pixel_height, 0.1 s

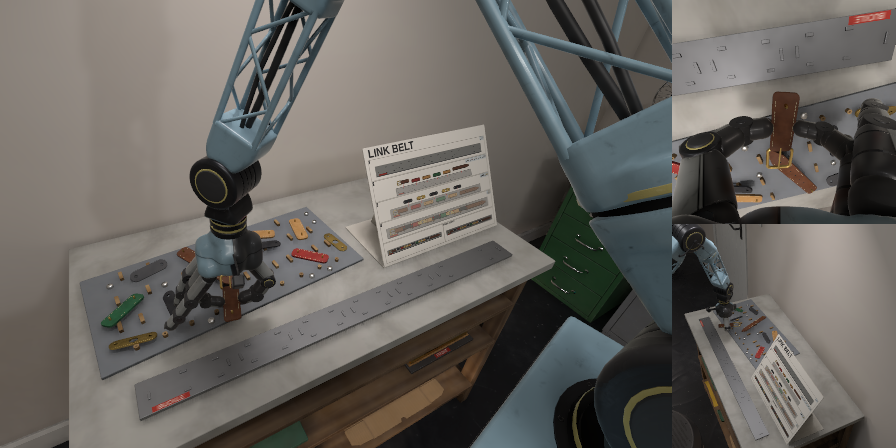R -173 559 488, -8 100 -4, -94 -9 -32, 24, tips 0 -26 158, 30 107 171, 0 22 161, -30 95 176. Camera 633, 3 59 81, 100 -6 0

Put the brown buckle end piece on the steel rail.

R225310071500464500485t500504498i500501499m500491496r500500500
